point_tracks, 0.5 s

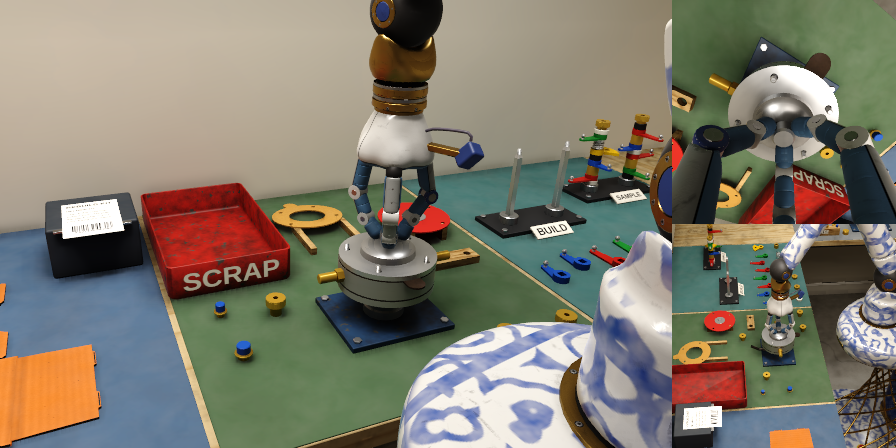R 64 9 720, -3 91 42, -92 14 -37, 18, tips 0 -17 146, 14 8 146, -15 9 146. Base. Camera 429, 3 -91 -42
0: (395.9, 133.3, 0.670)
1: (402.3, 228.0, 0.727)
2: (374.4, 232.6, 0.713)
3: (0.000, -0.017, 0.146)
4: (0.014, 0.008, 0.146)
5: (-0.015, 0.009, 0.146)
base: (0.000, 0.000, 0.000)

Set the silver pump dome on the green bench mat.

0: (398.6, 108.7, 0.659)
1: (399.1, 207.8, 0.713)
2: (382.7, 210.2, 0.705)
3: (0.000, -0.006, 0.141)
4: (0.002, 0.001, 0.139)
5: (-0.001, 0.000, 0.139)
